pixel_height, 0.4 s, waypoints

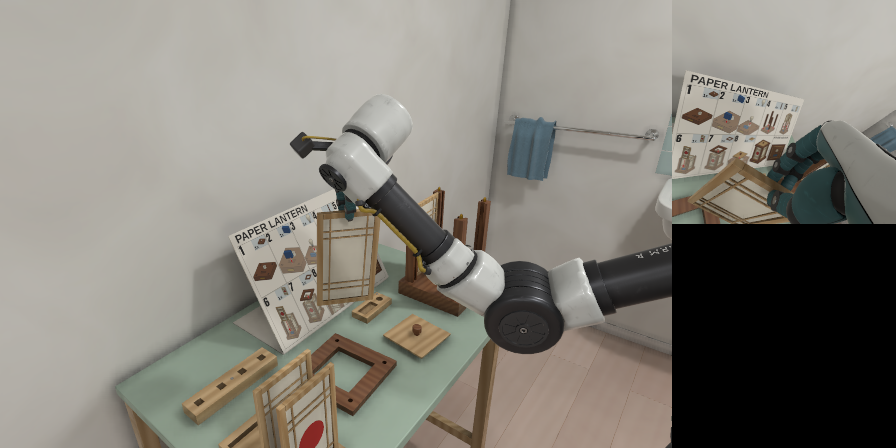R 9 315 727, -6 98 17, -15 -18 97, 4, tips 15 37 125, 25 55 126, 6 56 126, -10 43 56, -22 42 51. Base. Camera 714, -2 43 90, 100 4 0

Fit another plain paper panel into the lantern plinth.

R384148476513550500496t501510497i498494498m501495499r500500500l501499501 B500500500
